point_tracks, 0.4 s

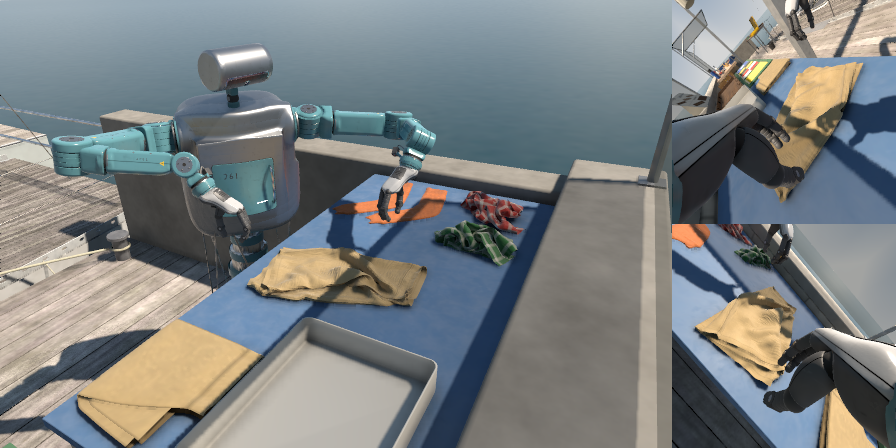R -279 28 1303, 4 89 45, 94 12 -33, 44, tips 15 17 124, 21 77 126, 4 76 125. L 160 -32 1376, 1 90 44, 67 -34 66, 44, tips 15 -18 124, 21 -76 125, 4 -76 125. Base. Camera 752, -3 -89 -46
0: (226.8, 192.9, 1.249)
1: (222.9, 231.8, 1.314)
2: (243.3, 234.9, 1.292)
3: (0.015, 0.017, 0.124)
4: (0.021, 0.077, 0.126)
5: (0.004, 0.076, 0.125)
10: (392.1, 172.7, 1.323)
11: (396.8, 208.4, 1.397)
12: (383.8, 215.5, 1.355)
13: (0.015, -0.018, 0.124)
14: (0.021, -0.076, 0.125)
15: (0.004, -0.076, 0.125)
base: (0.000, 0.000, 0.000)

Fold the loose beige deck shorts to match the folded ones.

0: (251.4, 188.7, 1.305)
1: (247.5, 226.5, 1.369)
2: (267.3, 229.0, 1.346)
4: (0.021, 0.077, 0.125)
10: (406.5, 184.6, 1.284)
11: (409.6, 220.9, 1.358)
12: (398.4, 228.9, 1.312)
13: (0.015, -0.017, 0.124)
